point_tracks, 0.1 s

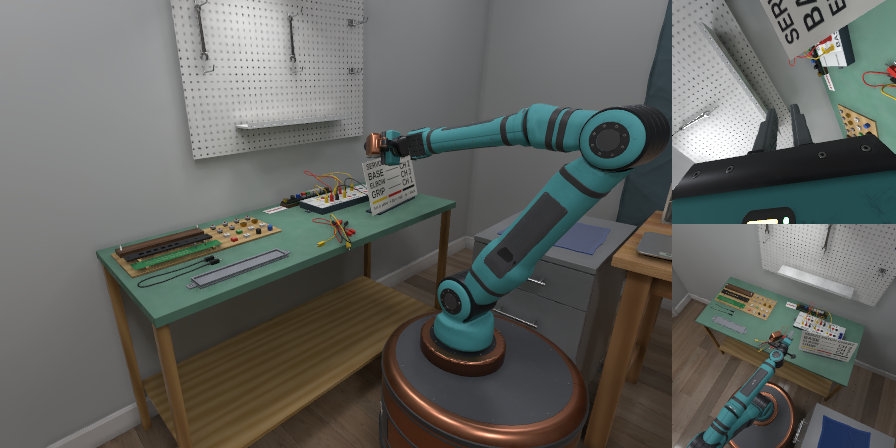R 122 -257 1385, -65 -2 76, -2 100 0, 19. Base. Camera 1252, -2 -94 -34
0: (395.0, 146.5, 1.293)
1: (369.4, 145.6, 1.385)
2: (369.2, 156.4, 1.385)
base: (0.000, 0.000, 0.000)

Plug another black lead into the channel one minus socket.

0: (392.4, 150.3, 1.282)
1: (369.2, 148.8, 1.379)
2: (367.0, 159.2, 1.375)
